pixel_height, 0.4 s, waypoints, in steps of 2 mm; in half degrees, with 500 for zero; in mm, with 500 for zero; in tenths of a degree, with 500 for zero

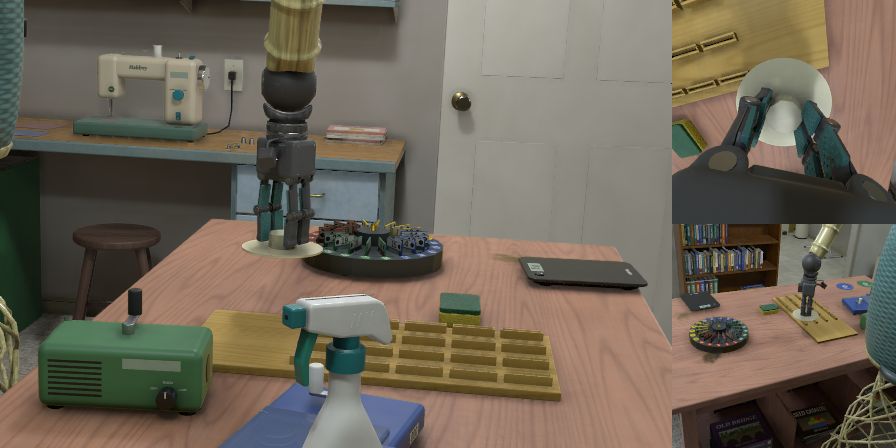R -67 370 1637, 0 100 -1, -79 0 62, 42. Base. Camera 1271, 1 21 98, 100 -4 0

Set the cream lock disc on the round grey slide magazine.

R322213450501499499484
